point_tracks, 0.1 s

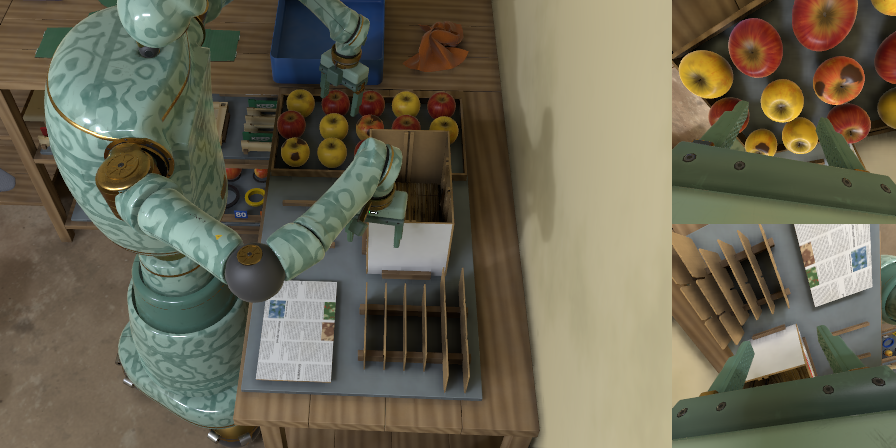R 72 25 1505, 1 61 79, -98 -13 12, 78. L 9 -298 1918, -10 66 74, 77 53 -37, 84. Base. Camera 1454, -2 -62 -79
0: (374.4, 196.2, 1.409)
1: (398.3, 239.6, 1.499)
2: (347.3, 232.9, 1.510)
10: (344.2, 60.0, 1.830)
11: (355.3, 110.6, 1.899)
12: (322.4, 90.4, 1.937)
base: (0.000, 0.000, 0.000)

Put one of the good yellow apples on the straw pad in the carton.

0: (362.6, 223.1, 1.396)
1: (386.8, 265.9, 1.485)
2: (335.6, 257.8, 1.497)
10: (342.8, 63.1, 1.834)
11: (352.6, 114.2, 1.901)
12: (322.0, 92.7, 1.944)
